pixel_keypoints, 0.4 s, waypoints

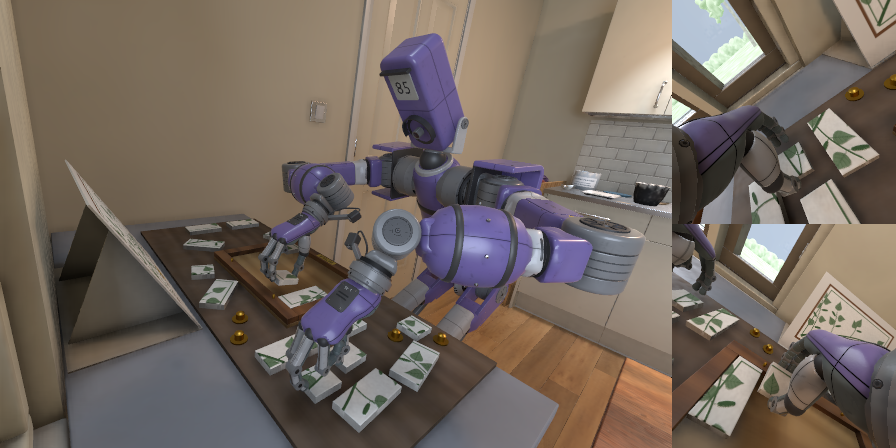R -116 107 690, -26 95 16, -71 -8 -70, 45, tips 16 16 124, 24 76 125, 6 76 125, -10 43 55. L -23 210 466, -11 95 30, 75 -12 65, 56, tips 15 -11 124, 24 -82 126, 6 -83 125, -10 -40 66. Base. Camera 383, 11 -95 -30

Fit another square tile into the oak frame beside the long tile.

R459504506455582497437583513t500511499i499493499m500495499r500500500 L492604500504695503461729497t500500500i500500500r500500500 B500500500
